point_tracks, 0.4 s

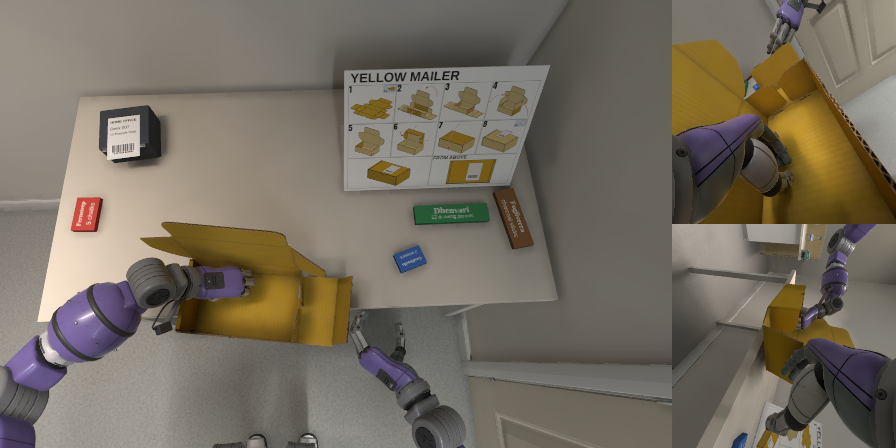R 91 209 819, 11 -68 72, -98 -19 -3, 60, tips 15 9 125, 21 84 126, 4 84 125, -12 85 121. L -229 155 901, -2 26 96, -99 16 -6, 11, tips 15 -35 122, 21 -59 123, 4 -63 124, -12 -66 122. Base. Camera 1721, 1 -32 -95
0: (377.0, 380.6, 0.732)
1: (398.0, 328.0, 0.821)
2: (360.0, 320.7, 0.818)
3: (0.015, 0.009, 0.125)
4: (0.021, 0.084, 0.126)
5: (0.004, 0.084, 0.125)
6: (-0.012, 0.085, 0.121)
10: (220.4, 285.1, 0.785)
11: (227.3, 292.1, 0.900)
12: (240.8, 289.9, 0.902)
13: (0.015, -0.035, 0.122)
14: (0.021, -0.059, 0.123)
15: (0.004, -0.063, 0.124)
16: (-0.012, -0.066, 0.122)
base: (0.000, 0.000, 0.000)

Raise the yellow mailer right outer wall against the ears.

0: (355.6, 369.2, 0.682)
1: (380.3, 314.5, 0.770)
2: (339.9, 306.6, 0.768)
3: (0.015, 0.010, 0.125)
4: (0.021, 0.085, 0.126)
5: (0.004, 0.083, 0.125)
10: (221.2, 286.5, 0.798)
11: (225.2, 293.9, 0.912)
12: (242.5, 291.1, 0.915)
13: (0.015, -0.030, 0.124)
14: (0.021, -0.065, 0.125)
15: (0.004, -0.064, 0.124)
16: (-0.012, -0.065, 0.122)
